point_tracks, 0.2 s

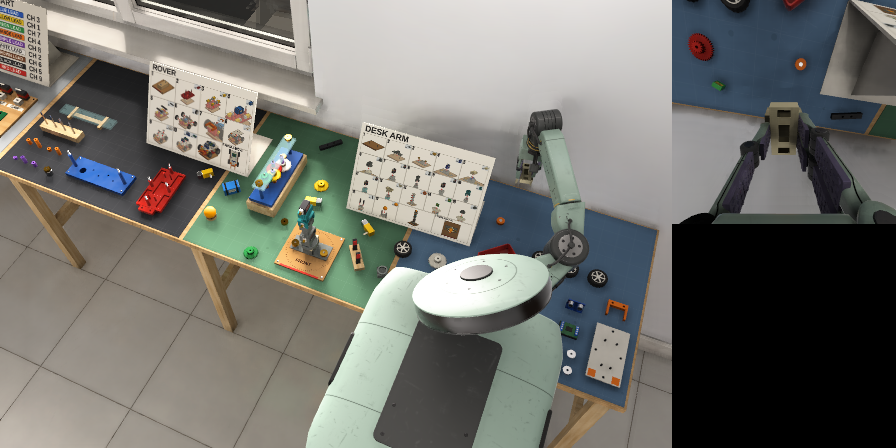R 583 -163 1899, 6 45 89, -97 -18 16, 31. Base. Camera 1669, -3 -57 -82
0: (534.6, 147.8, 1.792)
1: (534.3, 171.2, 1.895)
2: (517.2, 168.5, 1.903)
base: (0.000, 0.000, 0.000)

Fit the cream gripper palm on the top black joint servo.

0: (538.3, 137.5, 1.747)
1: (535.9, 161.7, 1.851)
2: (522.1, 159.6, 1.857)
